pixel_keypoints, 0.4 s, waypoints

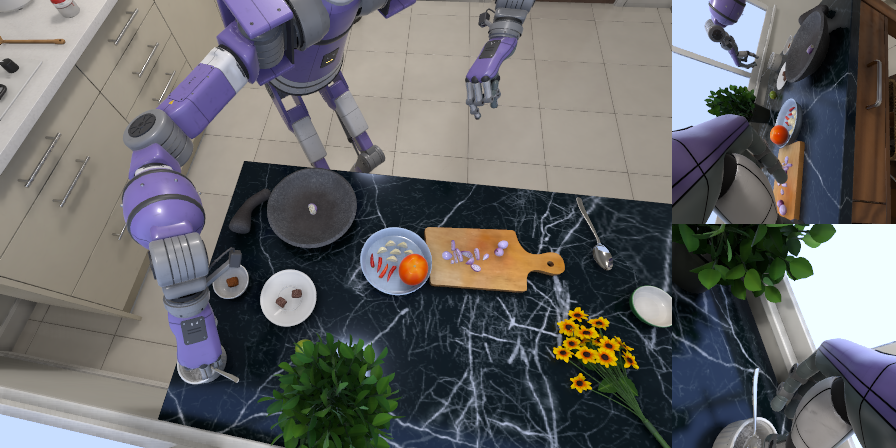R -237 229 622, -28 46 84, 32 87 -37, 22, tips 15 28 124, 24 64 126, 6 66 125, -10 40 66. L 343 -266 771, 33 77 54, 79 -54 28, 25, tips 15 -19 125, 15 -74 126, 6 -44 74, -10 -40 66. Camera 773, -7 -42 -91

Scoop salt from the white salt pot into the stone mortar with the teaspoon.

R398645559372670504383693519t500504500i500497500m500497500r500500500 L642244500654319500641332500t500500500i500500500m500500500r500500500
